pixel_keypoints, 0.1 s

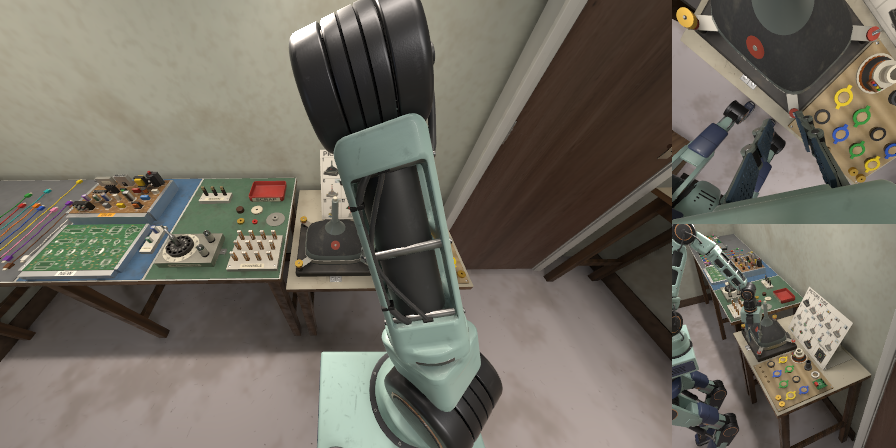R 107 92 729, 0 66 75, 52 -64 56, 40. Base. Camera 752, 0 -66 -75

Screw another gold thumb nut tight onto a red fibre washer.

R553509511544555507549533512 B500500500
